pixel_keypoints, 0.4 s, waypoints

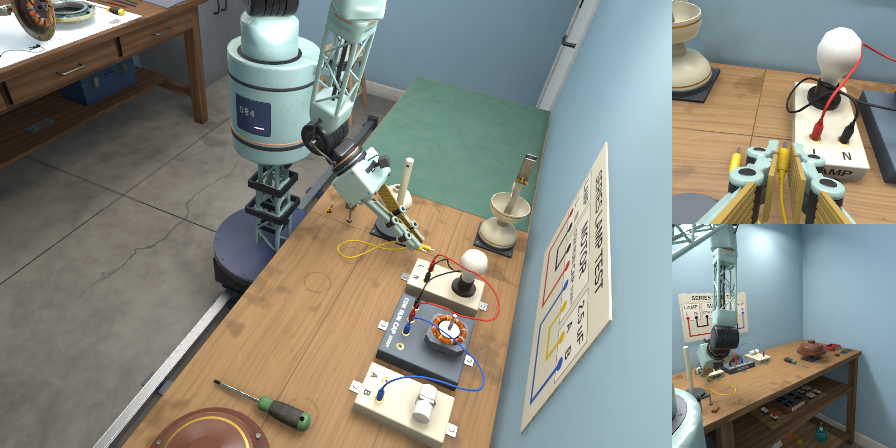R 190 37 1156, 64 74 19, -44 56 -70, 11. Base. Camera 840, 10 -75 -66

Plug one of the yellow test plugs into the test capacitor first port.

R531442440556508431551514440 B500500500
